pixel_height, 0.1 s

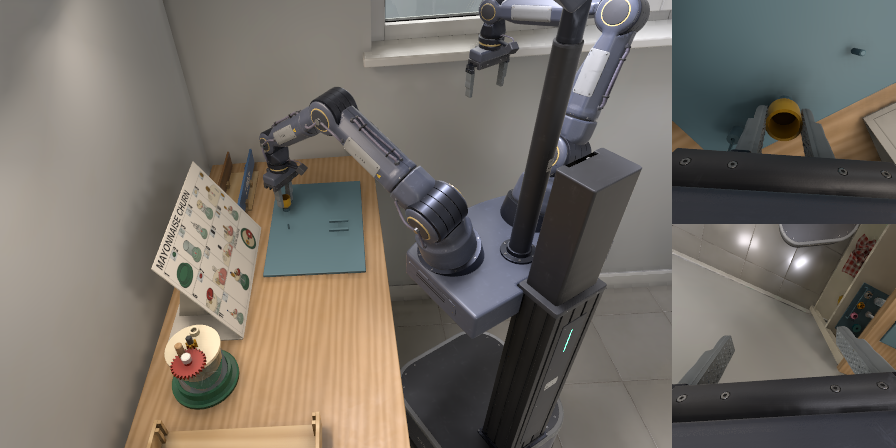R 395 664 1363, 0 100 0, -87 0 -50, 110. L -228 951 1244, 0 100 0, -59 0 -80, 34. Base. Camera 1001, -4 65 76, 100 7 0

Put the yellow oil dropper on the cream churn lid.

R484086337 L283194071500500500490 B500500500
